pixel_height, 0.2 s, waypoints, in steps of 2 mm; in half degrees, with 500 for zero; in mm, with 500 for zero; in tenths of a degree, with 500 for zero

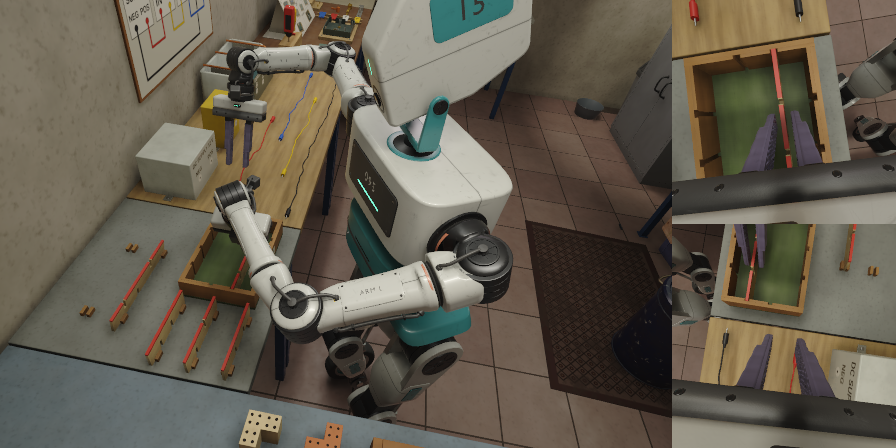R -203 712 969, -5 94 -33, -99 0 15, 34. L -144 838 772, 6 94 35, 99 0 -16, 22. Base. Camera 1733, 6 69 72, 100 -9 0

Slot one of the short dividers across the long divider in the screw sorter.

R236161510 L250246448 B500500500
